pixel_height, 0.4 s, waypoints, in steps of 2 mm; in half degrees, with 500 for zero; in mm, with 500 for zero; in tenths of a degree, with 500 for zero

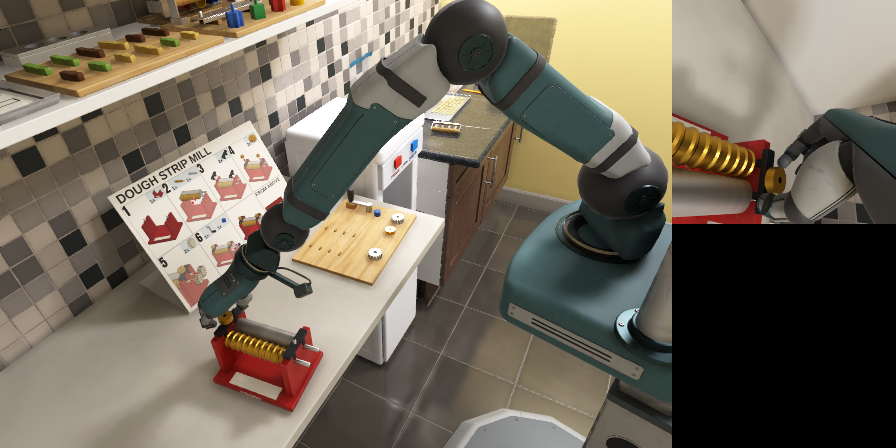R -248 598 554, -24 90 37, -83 0 -55, 20, tips 15 22 124, 15 72 125, 6 43 74. Base. Camera 1585, -5 59 81, 100 8 0

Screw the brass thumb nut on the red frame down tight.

R225316494502498501496t500504500i500496500m500500500
